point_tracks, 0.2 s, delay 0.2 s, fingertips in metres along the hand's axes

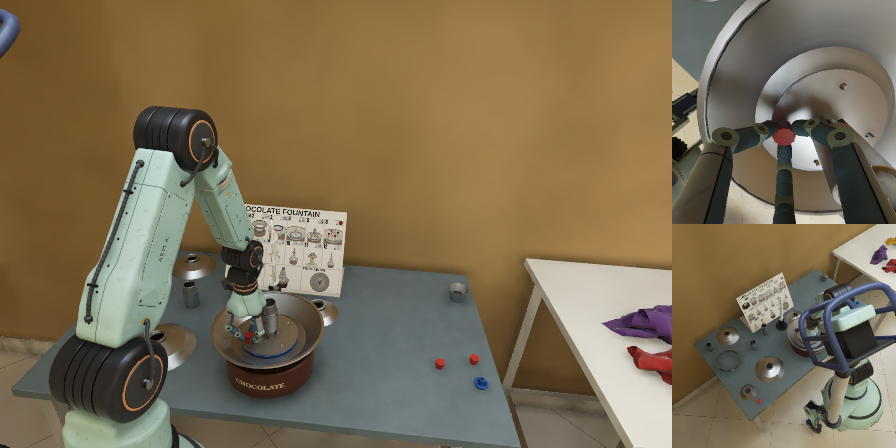R -226 289 1075, -4 88 47, 96 -10 27, 20, tips 0 -18 146, 16 9 146, -15 9 146. Base. Camera 913, 4 -88 -47
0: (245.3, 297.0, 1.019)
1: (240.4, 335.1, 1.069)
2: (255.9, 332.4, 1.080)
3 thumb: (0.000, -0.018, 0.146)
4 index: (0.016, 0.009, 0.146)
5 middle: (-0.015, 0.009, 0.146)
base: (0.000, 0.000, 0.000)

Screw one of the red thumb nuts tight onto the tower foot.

0: (245.4, 293.3, 1.030)
1: (239.5, 334.0, 1.071)
2: (256.7, 325.8, 1.101)
3 thumb: (0.000, -0.024, 0.147)
4 index: (0.021, 0.012, 0.147)
5 middle: (-0.020, 0.013, 0.146)
